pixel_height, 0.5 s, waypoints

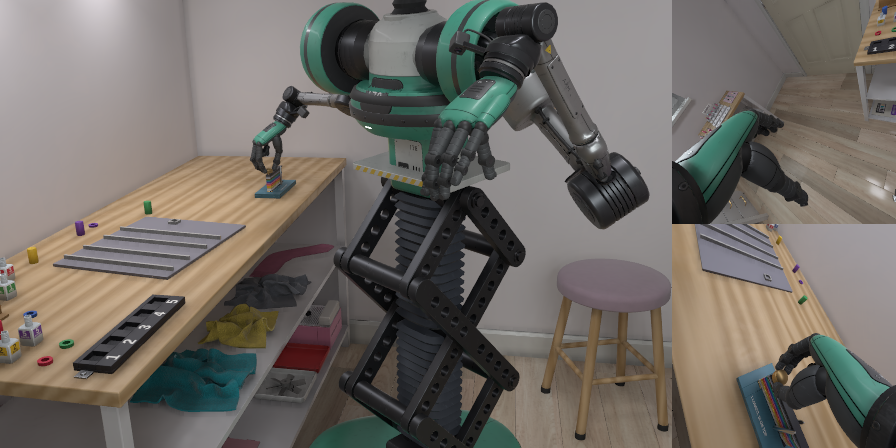R -219 490 2064, 0 100 1, -91 1 -42, 17, tips 15 32 124, 23 63 125, 7 65 125, -9 40 63, -21 39 57. L 158 243 916, 0 100 0, 79 0 62, 96, tips 15 12 123, 21 -106 124, 4 -106 125, -13 -107 122, -28 -104 102. Base. Camera 576, -1 31 95, 100 4 0

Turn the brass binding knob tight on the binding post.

R268167085500621501485t501508498i499494499m500494498r500500496l500500496 L460179333500500500500 B500500501
